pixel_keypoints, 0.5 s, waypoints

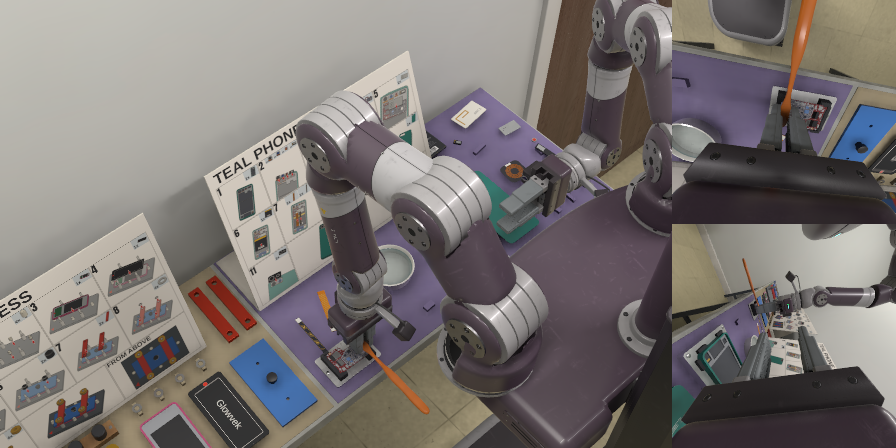R 290 -14 1562, -77 54 -34, -5 -59 -81, 40. L 41 193 1545, 3 58 81, -77 53 -35, 12. Base. Camera 1401, -4 -59 -81

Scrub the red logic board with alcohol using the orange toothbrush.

R719431500 L524626498520686499530675496 B500500500
